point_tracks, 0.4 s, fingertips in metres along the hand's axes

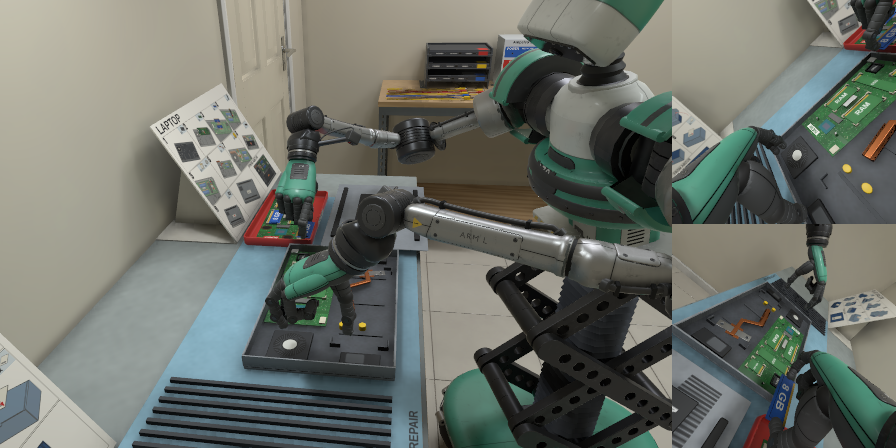R -60 10 977, 0 89 46, -11 46 -88, 38, tips 16 12 112, 15 83 114, 6 45 62, -10 43 56, -22 42 51. L -29 141 689, 3 88 47, 96 10 -26, 80, tips 15 0 124, 23 -96 125, 6 -95 125, -10 -40 66, -21 -39 60. Base. Camera 1330, -2 -88 -47
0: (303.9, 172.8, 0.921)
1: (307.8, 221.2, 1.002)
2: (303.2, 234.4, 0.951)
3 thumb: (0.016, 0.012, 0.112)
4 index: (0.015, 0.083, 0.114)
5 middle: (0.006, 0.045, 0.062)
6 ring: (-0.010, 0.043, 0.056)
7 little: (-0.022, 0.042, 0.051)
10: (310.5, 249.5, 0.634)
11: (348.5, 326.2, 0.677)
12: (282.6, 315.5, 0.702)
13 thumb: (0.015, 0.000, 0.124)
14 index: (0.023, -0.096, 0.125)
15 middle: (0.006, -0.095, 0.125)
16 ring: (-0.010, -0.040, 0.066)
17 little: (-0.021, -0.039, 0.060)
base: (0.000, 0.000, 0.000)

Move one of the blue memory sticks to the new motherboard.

0: (312.1, 196.6, 0.833)
1: (314.8, 249.9, 0.906)
2: (311.1, 261.6, 0.868)
3 thumb: (0.016, 0.023, 0.111)
4 index: (0.017, 0.072, 0.112)
7 little: (-0.022, 0.042, 0.050)
10: (314.7, 253.8, 0.623)
11: (346.0, 335.8, 0.659)
12: (293.9, 316.3, 0.700)
13 thumb: (0.015, -0.006, 0.125)
14 index: (0.024, -0.089, 0.126)
15 middle: (0.006, -0.087, 0.125)
